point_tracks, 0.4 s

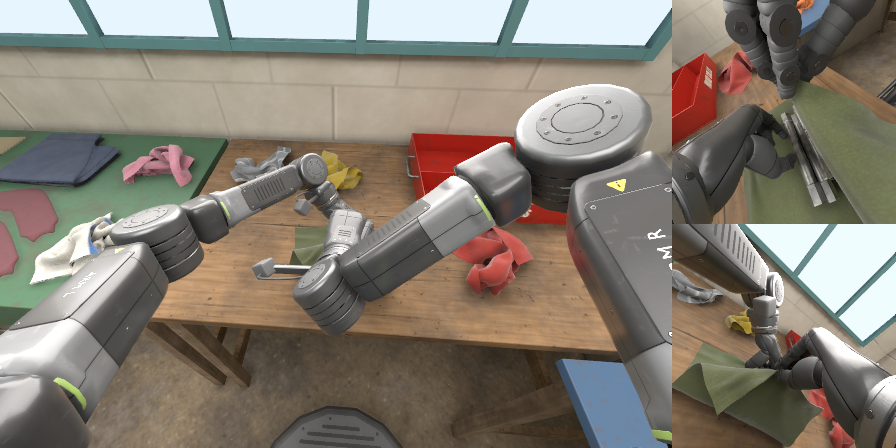R 15 28 560, 10 21 97, 17 -97 19, 0, tips 14 40 125, 21 51 126, 4 50 126, -13 47 121, -27 49 109. L 30 73 679, -4 83 56, -98 -13 13, 14, tips 14 -27 124, 15 -69 125, 6 -43 70, -10 -41 62, -22 -40 56. Base. Head 4 46. Camera 1378, 0 -66 -75
0: (336.7, 224.8, 0.443)
1: (341.8, 241.7, 0.558)
2: (343.4, 232.0, 0.562)
3: (0.014, 0.040, 0.125)
4: (0.021, 0.051, 0.126)
5: (0.004, 0.050, 0.126)
6: (-0.013, 0.047, 0.121)
7: (-0.027, 0.049, 0.109)
10: (350.6, 210.9, 0.611)
11: (340.4, 251.7, 0.681)
12: (354.2, 253.8, 0.677)
13: (0.014, -0.027, 0.124)
14: (0.015, -0.069, 0.125)
15: (0.006, -0.043, 0.070)
16: (-0.010, -0.041, 0.062)
17: (-0.022, -0.040, 0.056)
base: (0.000, 0.000, 0.000)
head: (0.070, 0.804)

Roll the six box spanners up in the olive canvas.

0: (336.2, 228.9, 0.442)
1: (341.3, 244.9, 0.557)
2: (343.0, 235.1, 0.560)
3: (0.018, 0.067, 0.114)
4: (0.020, 0.037, 0.120)
5: (0.005, 0.042, 0.122)
10: (350.2, 214.0, 0.610)
11: (339.0, 255.6, 0.676)
12: (353.8, 257.9, 0.672)
13: (0.015, -0.026, 0.124)
15: (0.007, -0.043, 0.072)
16: (-0.010, -0.041, 0.063)
17: (-0.021, -0.039, 0.057)
head: (0.072, 0.804)
